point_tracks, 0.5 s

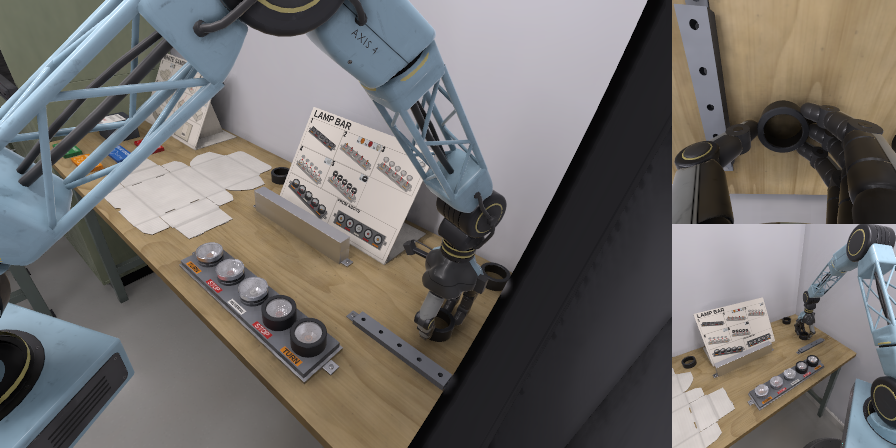R 212 192 786, -3 80 60, 68 -42 60, 65, tips 0 -46 175, 30 30 178, 0 42 178, -30 30 178. Camera 1487, 4 -81 -58
0: (449.4, 273.9, 0.714)
1: (426.5, 327.9, 0.760)
2: (447.7, 304.6, 0.811)
3: (0.000, -0.046, 0.175)
4: (0.030, 0.030, 0.178)
5: (0.000, 0.042, 0.178)
6: (-0.030, 0.030, 0.178)

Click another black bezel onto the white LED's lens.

0: (437.4, 256.4, 0.695)
1: (416.7, 310.8, 0.745)
2: (435.3, 291.8, 0.787)
3: (0.000, -0.022, 0.170)
4: (0.030, 0.017, 0.174)
5: (0.000, 0.030, 0.176)
6: (-0.030, 0.016, 0.175)
